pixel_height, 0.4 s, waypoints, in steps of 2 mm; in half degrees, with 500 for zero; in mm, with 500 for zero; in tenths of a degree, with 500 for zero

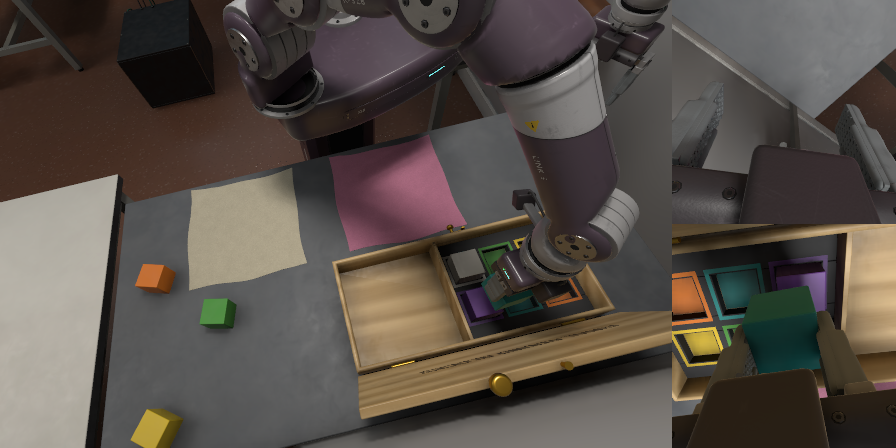R 227 556 162, -1 100 0, -96 -1 -28, 50. L 438 499 542, 0 100 0, -66 0 75, 94. Base. Camera 1475, -9 88 46, 99 10 0

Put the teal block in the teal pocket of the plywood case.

R532284438500509499491 L586082489 B500500500
